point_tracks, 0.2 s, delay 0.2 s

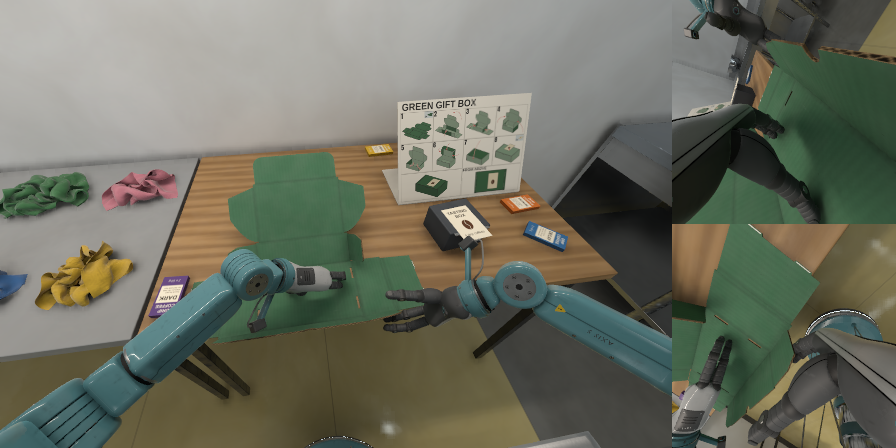R 107 168 520, -99 7 7, 10 68 73, 96, tips 15 -12 123, 21 106 124, 4 107 125. L -47 149 634, -1 33 94, -99 14 -6, 96, tips 15 16 119, 21 -104 125, 4 -106 125. Base. Head -8 47. Camera 1359, 0 -68 -73
0: (452.4, 305.6, 0.512)
1: (391.2, 294.2, 0.478)
2: (388.3, 320.8, 0.562)
3: (0.015, -0.012, 0.123)
4: (0.021, 0.106, 0.124)
5: (0.004, 0.107, 0.125)
10: (311.7, 278.7, 0.521)
11: (291.0, 289.1, 0.631)
12: (339.2, 281.6, 0.638)
13: (0.015, 0.016, 0.119)
14: (0.021, -0.104, 0.125)
15: (0.004, -0.106, 0.125)
base: (0.000, 0.000, 0.000)
head: (-0.148, 0.820)

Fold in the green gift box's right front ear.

0: (428.9, 269.9, 0.545)
1: (372.2, 266.2, 0.497)
2: (372.0, 294.8, 0.584)
4: (0.021, 0.107, 0.124)
5: (0.004, 0.106, 0.125)
10: (312.0, 281.5, 0.529)
11: (290.3, 291.4, 0.636)
12: (336.1, 285.5, 0.647)
14: (0.026, -0.090, 0.128)
15: (0.004, -0.107, 0.126)
